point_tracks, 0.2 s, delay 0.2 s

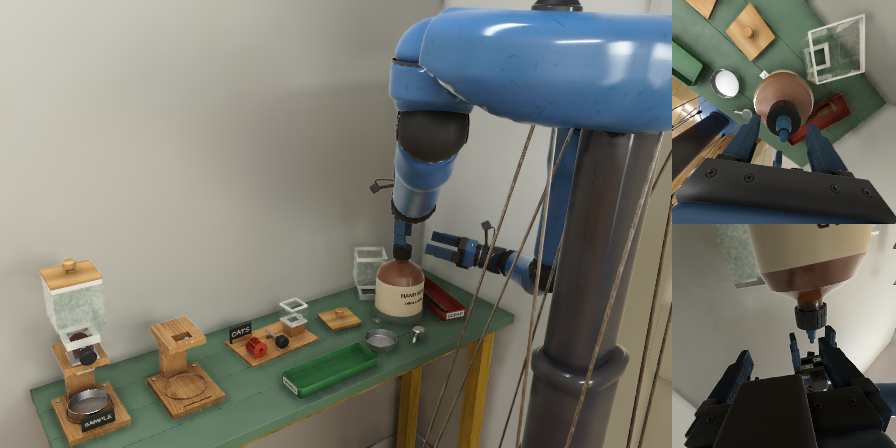R 279 54 1666, -94 -25 25, -32 32 -89, 94. L 188 32 1631, -3 94 35, 37 -32 87, 63. Base. Camera 841, 3 -94 -35
0: (473.7, 253.0, 1.636)
1: (435.4, 235.1, 1.716)
2: (428.6, 249.0, 1.615)
10: (405.0, 193.6, 1.589)
11: (405.9, 229.5, 1.667)
12: (397.8, 239.4, 1.595)
base: (0.000, 0.000, 0.000)

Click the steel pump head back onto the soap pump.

0: (473.7, 253.0, 1.637)
1: (435.4, 235.1, 1.717)
2: (428.6, 249.0, 1.615)
10: (402.3, 178.4, 1.568)
11: (399.1, 215.4, 1.646)
12: (399.8, 225.0, 1.573)
